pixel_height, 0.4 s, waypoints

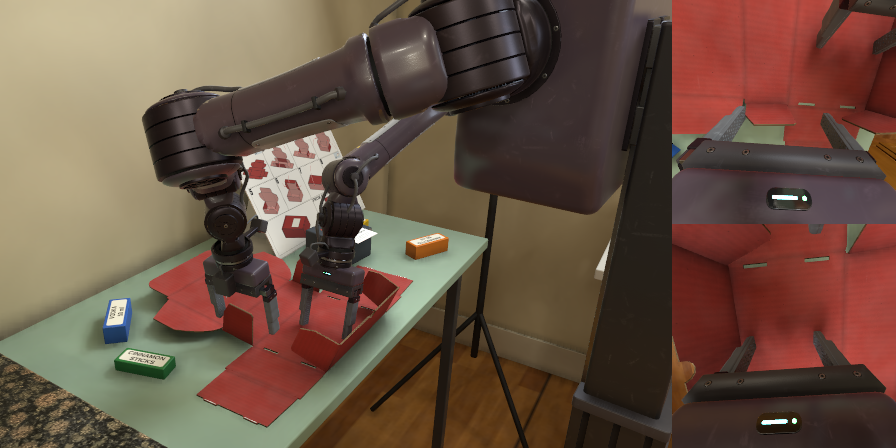R -12 615 966, -13 97 -22, -86 0 50, 84. L -153 569 916, 11 99 10, 86 -4 -51, 110. Base. Camera 632, 1 39 92, 100 -1 0

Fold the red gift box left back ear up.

R325330004500500500501 L254313077496500492500 B500500500
